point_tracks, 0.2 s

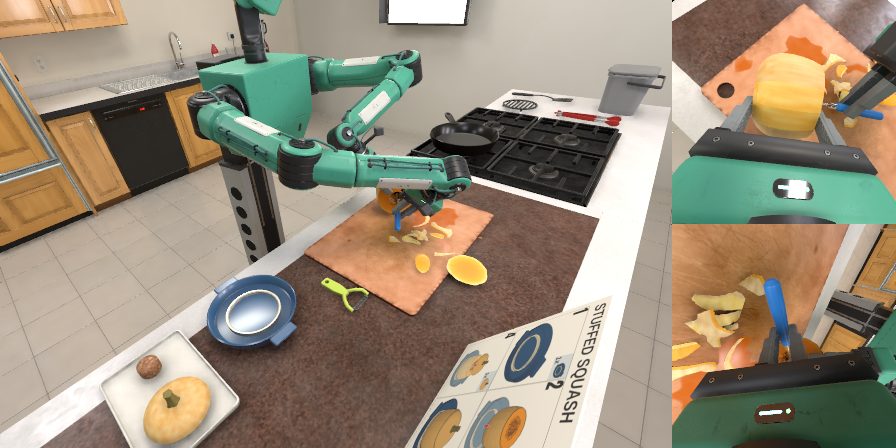R 185 -33 946, -49 42 77, -82 -51 -25, 15. L 165 -130 1028, 71 61 34, -12 59 -80, 85. Base. Camera 618, -6 -80 -59
0: (427.1, 191.5, 0.854)
1: (402.7, 214.8, 0.950)
2: (393.4, 208.6, 0.941)
10: (360.9, 156.6, 0.987)
11: (386.9, 190.7, 0.986)
12: (386.7, 174.5, 1.070)
base: (0.000, 0.000, 0.000)

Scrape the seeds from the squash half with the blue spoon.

0: (426.5, 191.1, 0.856)
1: (399.5, 212.7, 0.949)
2: (394.3, 209.1, 0.944)
10: (359.9, 156.9, 0.989)
11: (386.6, 188.2, 0.997)
12: (386.5, 175.8, 1.061)
base: (0.000, 0.000, -0.001)
